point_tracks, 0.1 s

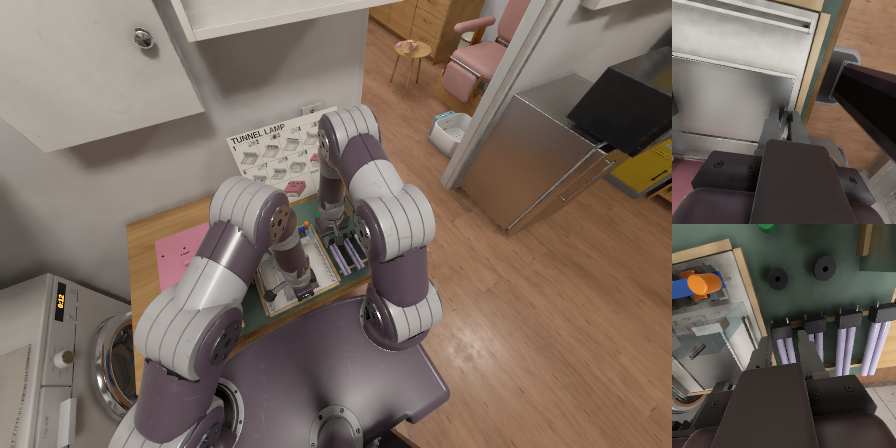R -13 51 867, 0 55 83, 90 -37 24, 39. L -104 214 798, 0 54 84, 45 75 -48, 18. Base. Camera 829, 0 -54 -84
0: (330.6, 217.9, 0.767)
1: (323.2, 241.2, 0.859)
2: (338.8, 234.6, 0.874)
10: (297.5, 277.2, 0.697)
11: (304.5, 296.2, 0.789)
12: (299.9, 285.5, 0.807)
base: (0.000, 0.000, 0.000)

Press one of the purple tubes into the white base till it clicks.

0: (330.4, 218.6, 0.770)
1: (323.1, 241.7, 0.863)
2: (338.6, 235.1, 0.877)
10: (296.6, 276.2, 0.692)
11: (304.1, 295.8, 0.783)
12: (299.4, 285.1, 0.802)
